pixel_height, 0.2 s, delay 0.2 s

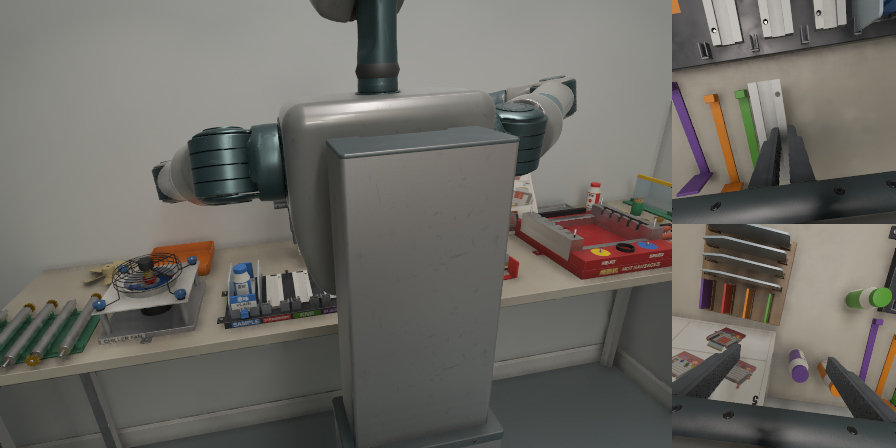R 258 432 1232, 0 100 0, -98 0 -18, 128. L -151 528 1183, 0 100 1, -98 0 -17, 11. Base. Camera 601, -2 38 93, 100 6 0

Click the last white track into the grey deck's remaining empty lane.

R422198169500500500500 L320245090499500500489 B500500500
